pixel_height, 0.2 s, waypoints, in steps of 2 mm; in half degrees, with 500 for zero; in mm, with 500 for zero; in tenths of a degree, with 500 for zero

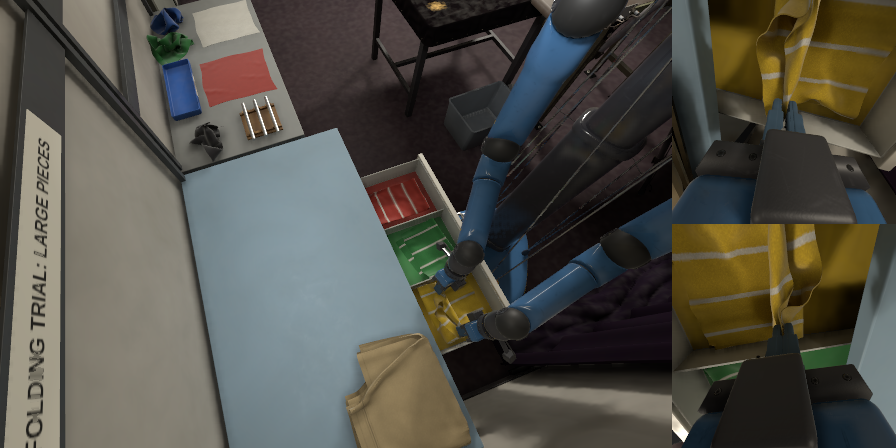R 304 1060 231, -13 97 -22, -87 -22 -45, 3. L 354 1045 99, -21 98 3, 92 19 35, 9. Base. Camera 1826, -4 91 41, 100 4 0

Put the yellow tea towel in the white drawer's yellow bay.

R442287378501492500497 L466328385501500498497 B500500500
